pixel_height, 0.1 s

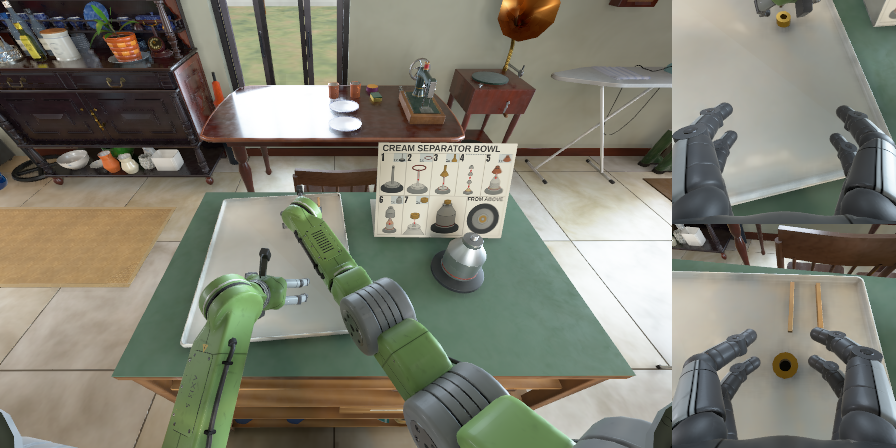R -109 639 648, -11 71 70, 99 0 16, 59, tips 19 -38 146, 18 38 147, -18 37 147, -18 -38 146. L -140 594 364, 9 78 62, 99 0 -14, 116, tips 19 66 147, 18 -66 147, -18 -66 147, -18 66 146. Base. Camera 692, 0 72 70, 100 0 0

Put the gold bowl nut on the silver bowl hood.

R302218048500500500499t500501500i500499500m500499500r500500500 L278285098500500500501t500500500i500500500m500500500r500500501 B500500500
